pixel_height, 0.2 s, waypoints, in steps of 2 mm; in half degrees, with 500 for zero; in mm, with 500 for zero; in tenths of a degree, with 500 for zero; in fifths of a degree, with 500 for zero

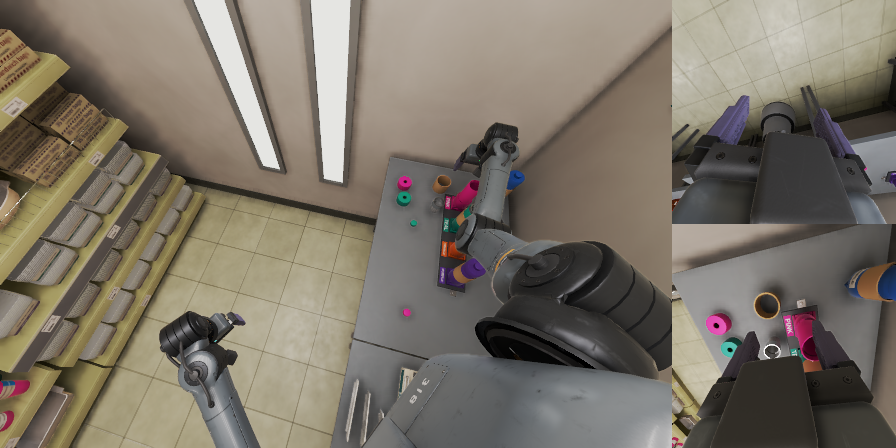R 499 766 583, 5 98 18, 96 0 -27, 77. L -311 768 10, 0 100 0, 70 0 72, 94. Base. Head -46 65. Camera 1777, 0 91 42, 100 0 0

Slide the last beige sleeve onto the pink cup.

R458163499508476499500 L224334505 B500500500 E501500
